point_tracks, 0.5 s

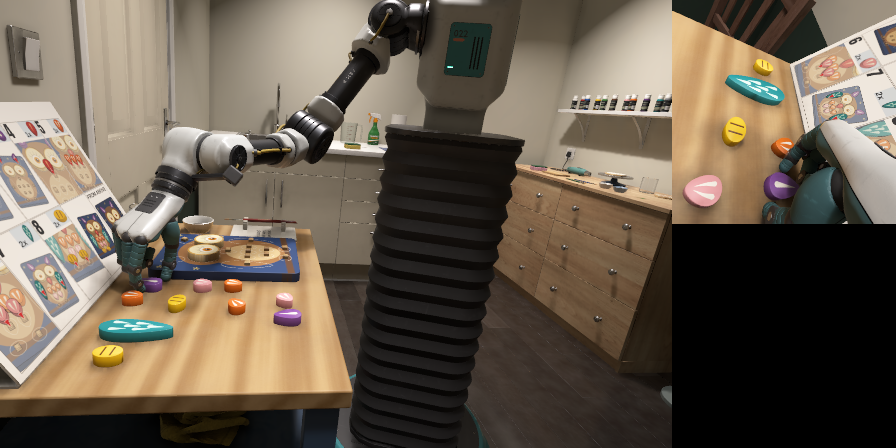R -289 88 629, -9 96 28, -37 22 -90, 21, tips 15 21 124, 15 72 125, 6 43 74, -10 40 66, -21 39 60. Base. Camera 305, 9 -95 -28
0: (149.4, 205.2, 0.595)
1: (161.9, 274.3, 0.647)
2: (141.4, 283.4, 0.610)
3: (0.015, 0.021, 0.124)
4: (0.015, 0.072, 0.125)
5: (0.006, 0.043, 0.074)
6: (-0.010, 0.040, 0.066)
7: (-0.021, 0.039, 0.060)
base: (0.000, 0.000, 0.000)

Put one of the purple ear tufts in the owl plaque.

0: (149.2, 205.0, 0.595)
1: (159.5, 275.2, 0.643)
2: (143.7, 282.2, 0.614)
3: (0.015, 0.028, 0.124)
4: (0.015, 0.064, 0.125)
5: (0.006, 0.044, 0.073)
6: (-0.010, 0.040, 0.065)
